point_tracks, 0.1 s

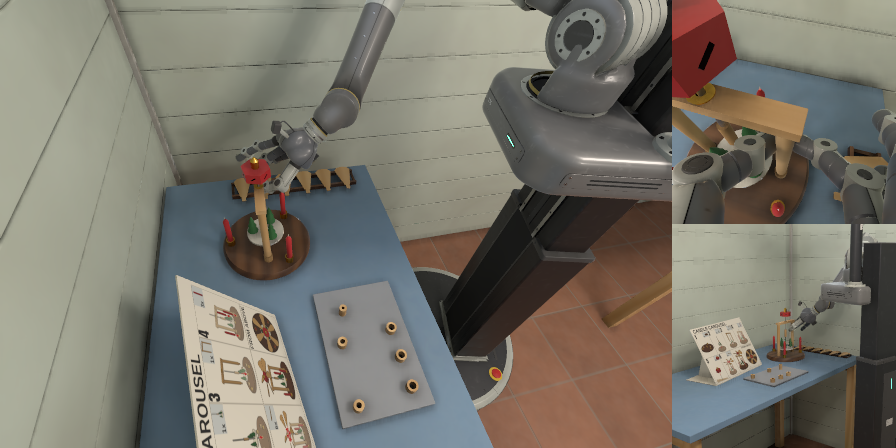R -190 -104 868, -74 64 23, -43 -70 56, 11, tips 0 -18 175, 30 95 176, 0 16 177, -30 108 171. Base. Camera 774, 6 -65 -76
0: (293.7, 149.7, 0.841)
1: (262.1, 185.9, 0.859)
2: (258.3, 178.3, 0.877)
3: (0.000, -0.018, 0.175)
4: (0.030, 0.095, 0.176)
5: (0.000, 0.016, 0.177)
6: (-0.030, 0.108, 0.171)
base: (0.000, 0.000, 0.000)

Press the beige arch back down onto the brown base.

0: (294.0, 150.9, 0.843)
1: (261.8, 185.7, 0.864)
2: (259.3, 180.6, 0.876)
3: (0.000, -0.012, 0.173)
5: (0.000, 0.006, 0.174)
6: (-0.030, 0.108, 0.170)
